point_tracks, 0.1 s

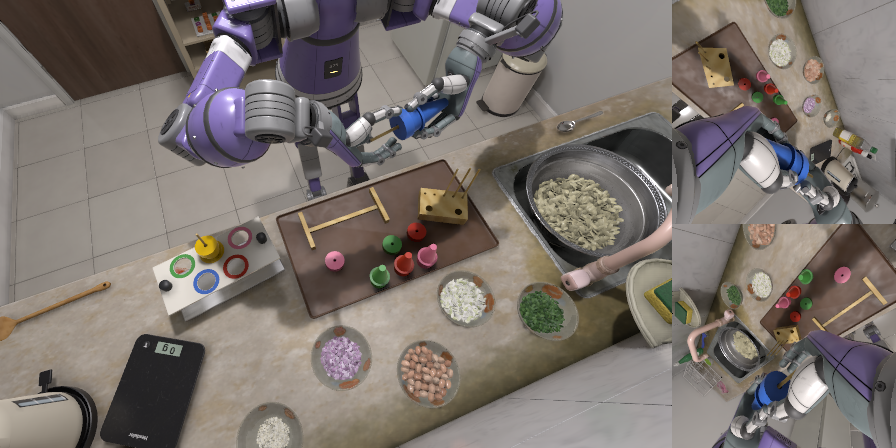R 97 -162 586, 88 -42 22, 8 58 81, 55, tips 15 13 124, 24 84 126, 6 83 125, -10 40 66. L 134 -180 591, -87 48 -9, -27 -63 -73, 32, tips 15 -23 124, 24 -69 125, 6 -70 125, -10 -43 55. Base. Camera 855, -2 -44 -90
0: (329.9, 154.9, 0.560)
1: (393.4, 109.5, 0.556)
2: (390.9, 145.0, 0.616)
3: (0.015, 0.013, 0.124)
4: (0.024, 0.084, 0.126)
5: (0.006, 0.083, 0.125)
6: (-0.010, 0.040, 0.066)
10: (471.4, 87.3, 0.602)
11: (411.4, 104.9, 0.572)
12: (414.5, 130.6, 0.610)
13: (0.015, -0.023, 0.124)
14: (0.024, -0.069, 0.125)
15: (0.006, -0.070, 0.125)
16: (-0.010, -0.043, 0.055)
base: (0.000, 0.000, 0.000)

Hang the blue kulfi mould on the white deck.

0: (331.0, 154.6, 0.560)
1: (394.4, 108.1, 0.555)
2: (391.8, 145.3, 0.618)
3: (0.015, 0.010, 0.124)
5: (0.006, 0.083, 0.126)
6: (-0.010, 0.040, 0.067)
10: (471.4, 87.2, 0.602)
11: (411.9, 108.7, 0.578)
12: (414.1, 126.9, 0.604)
13: (0.019, -0.063, 0.108)
14: (0.021, -0.048, 0.118)
15: (0.005, -0.050, 0.117)
